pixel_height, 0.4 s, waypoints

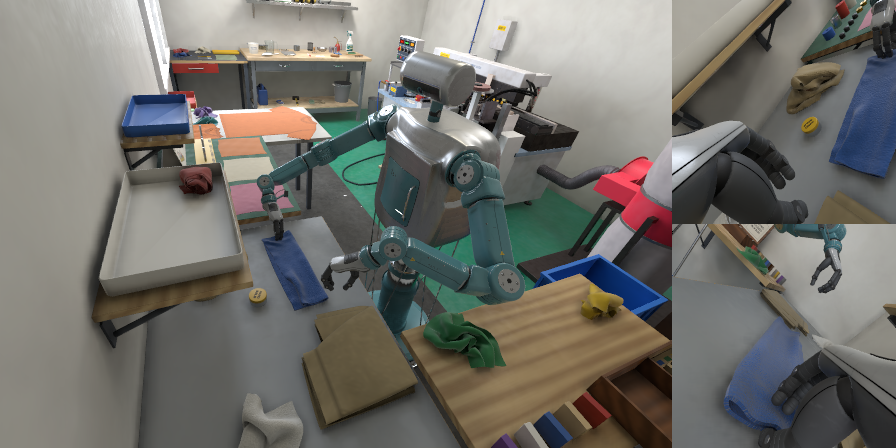R -177 839 1028, 7 96 -27, 36 -28 -89, 26, tips 15 23 124, 21 64 126, 4 65 125. L 59 678 625, -9 100 1, 99 9 -7, 24, tips 15 -27 124, 21 -66 125, 4 -67 125. Base. Camera 860, 4 59 80, 100 -7 0

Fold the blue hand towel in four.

R279237013489504499487t500506501i500491500m500492500 L338284182500500500501t500500500i500500500m500500500 B500500500
